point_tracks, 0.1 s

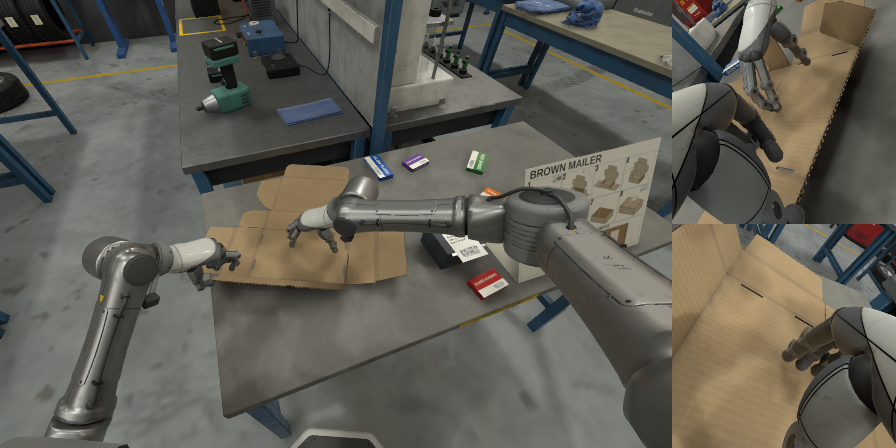R -63 61 827, -3 65 76, -97 -21 14, 104, tips 9 -8 133, 25 111 135, 6 112 135, -12 113 131. L -268 124 709, 12 57 81, -75 59 -30, 25, tips 15 -21 124, 17 -78 123, 6 -47 79, -11 -43 71. Base. Head 3 49. Camera 698, 0 -65 -76
0: (311.0, 216.2, 0.736)
1: (334.0, 250.1, 0.818)
2: (291.3, 240.3, 0.836)
3: (0.009, -0.008, 0.133)
4: (0.025, 0.111, 0.135)
5: (0.006, 0.112, 0.135)
6: (-0.012, 0.113, 0.131)
10: (197.1, 250.0, 0.612)
11: (213.8, 281.2, 0.702)
12: (230.2, 269.1, 0.716)
13: (0.015, -0.021, 0.124)
14: (0.017, -0.078, 0.123)
15: (0.006, -0.047, 0.079)
16: (-0.011, -0.043, 0.071)
base: (0.000, 0.000, 0.000)
head: (0.059, 0.858)

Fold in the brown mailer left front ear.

0: (311.3, 221.0, 0.749)
1: (333.8, 253.7, 0.832)
2: (291.8, 243.8, 0.849)
3: (0.008, -0.010, 0.133)
4: (0.025, 0.113, 0.135)
10: (197.9, 250.7, 0.613)
11: (213.9, 282.0, 0.704)
12: (231.2, 269.2, 0.718)
13: (0.015, -0.020, 0.122)
14: (0.016, -0.082, 0.123)
15: (0.007, -0.047, 0.080)
16: (-0.011, -0.044, 0.071)
